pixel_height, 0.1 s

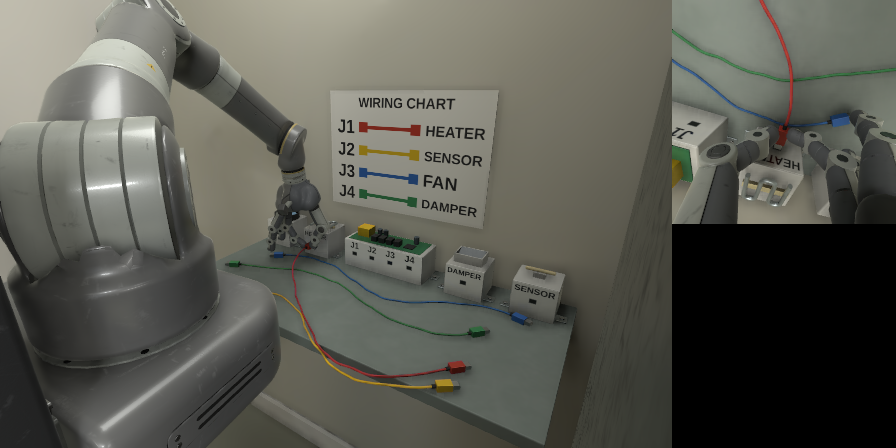R -88 410 966, 11 99 10, -93 7 36, 9, tips 0 -19 175, 30 94 176, 0 14 176, -30 94 176. Base. Camera 467, -1 35 94, 100 2 0

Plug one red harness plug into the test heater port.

R307240057500500500492t500526487i500500500m500465481r500500500 B500500500
